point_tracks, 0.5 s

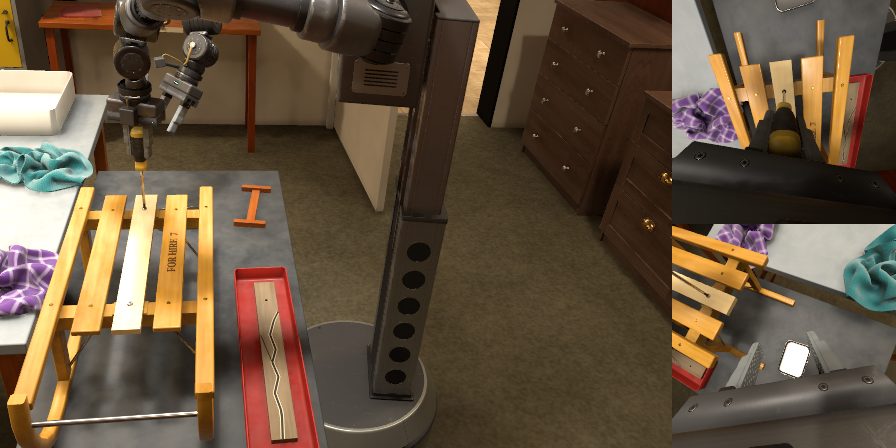R -441 -258 1667, -47 88 7, -71 -43 56, 62. L -432 -162 1426, -9 84 53, 98 17 -11, 29. Base. Camera 1744, 8 -84 -54
0: (184.3, 80.6, 1.658)
1: (172.4, 128.0, 1.644)
2: (154.3, 117.2, 1.690)
10: (134.3, 97.8, 1.362)
11: (149.1, 151.1, 1.424)
12: (128.1, 147.6, 1.429)
base: (0.000, 0.000, 0.000)

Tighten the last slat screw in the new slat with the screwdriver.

0: (184.1, 80.8, 1.658)
1: (172.2, 128.2, 1.644)
2: (154.1, 117.3, 1.690)
10: (133.9, 95.2, 1.359)
11: (143.0, 146.3, 1.427)
12: (133.6, 147.6, 1.418)
